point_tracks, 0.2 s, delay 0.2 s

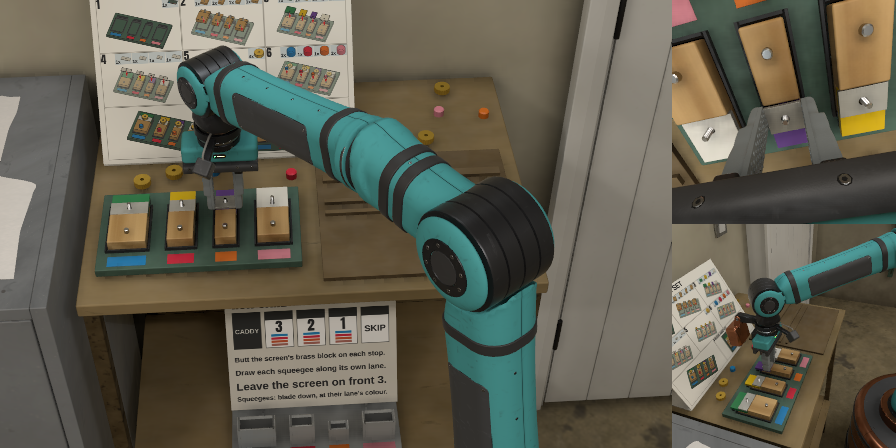R -172 -38 1732, 1 73 69, -100 4 -4, 31. Camera 1211, -1 -73 -69
0: (218.0, 137.7, 1.650)
1: (240.4, 197.6, 1.733)
2: (207.4, 199.0, 1.731)

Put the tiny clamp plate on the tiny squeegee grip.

0: (218.6, 140.1, 1.654)
1: (245.6, 199.3, 1.738)
2: (203.0, 201.0, 1.735)
